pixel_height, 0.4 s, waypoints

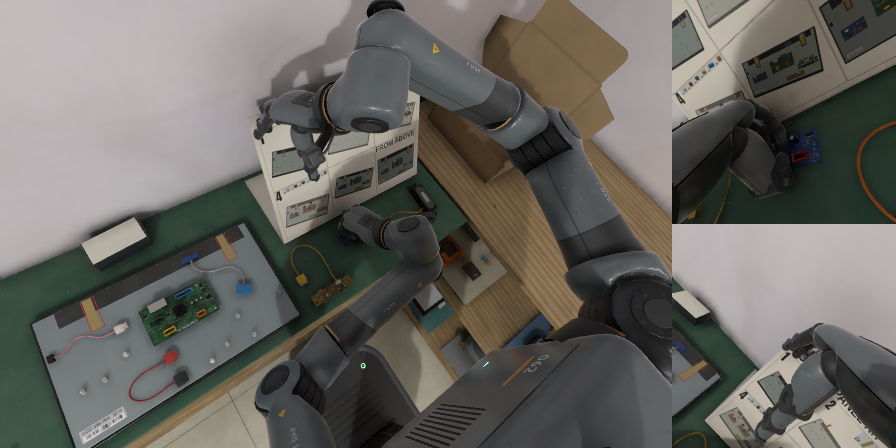R 4 458 350, 0 100 0, -74 0 67, 96, tips 17 -13 122, 29 106 123, 6 107 125, -18 107 121. L 181 732 337, -2 100 4, 74 4 -67, 0, tips 17 -36 106, 25 -62 108, 6 -44 75, -13 -40 66. Base. Camera 733, 16 89 43, 98 -18 0

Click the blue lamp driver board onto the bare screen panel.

R287150274500500500500 L353229023500500501499t501495498i500505498m500500495r500500495 B500500500
